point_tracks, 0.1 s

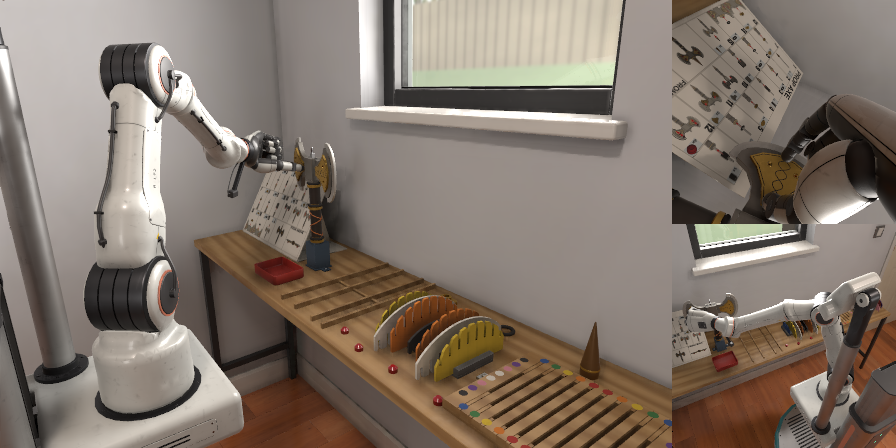R -126 -172 1459, 87 11 48, -45 -23 86, 26, tips 22 41 177, 21 111 178, 9 64 89, -15 61 79, -31 59 72. Base. Camera 555, -4 -96 -29
0: (254.5, 158.3, 1.401)
1: (295.5, 166.3, 1.439)
2: (289.8, 164.3, 1.478)
3: (0.022, 0.041, 0.177)
4: (0.021, 0.111, 0.178)
5: (0.009, 0.064, 0.089)
6: (-0.015, 0.061, 0.079)
7: (-0.031, 0.059, 0.072)
base: (0.000, 0.000, 0.000)

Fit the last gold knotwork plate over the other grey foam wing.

0: (254.2, 158.3, 1.401)
1: (294.3, 166.0, 1.446)
2: (290.5, 164.6, 1.472)
3: (0.024, 0.063, 0.170)
4: (0.024, 0.083, 0.173)
5: (0.009, 0.063, 0.093)
6: (-0.014, 0.060, 0.082)
7: (-0.031, 0.059, 0.075)
